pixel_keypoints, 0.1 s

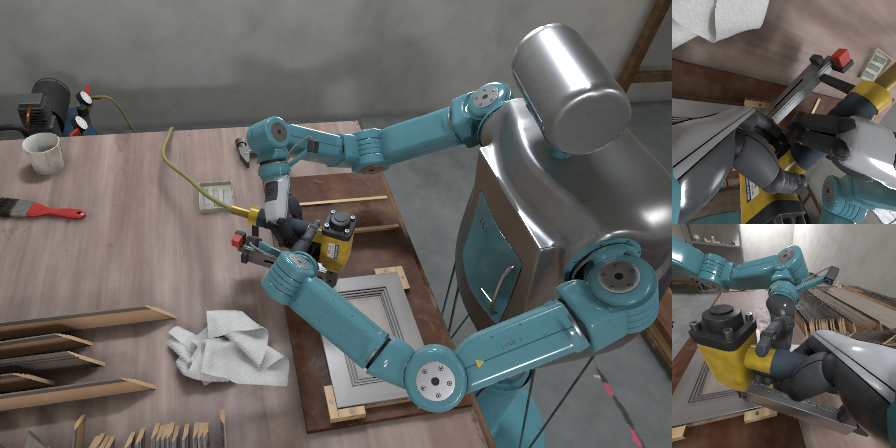R -68 32 1151, 48 74 47, -36 65 -67, 0, tips 13 45 122, 18 52 122, 5 52 122. L -44 29 1134, 31 -66 69, 11 -69 -71, 46, tips 15 -11 124, 21 -70 124, 4 -74 124. Base. Camera 1784, 8 -71 -70

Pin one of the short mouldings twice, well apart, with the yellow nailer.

R435453497468515497464525497t507523489i502484492m500497498 L456588501478511508476534495t503462490i499517496m500509498 B500500500
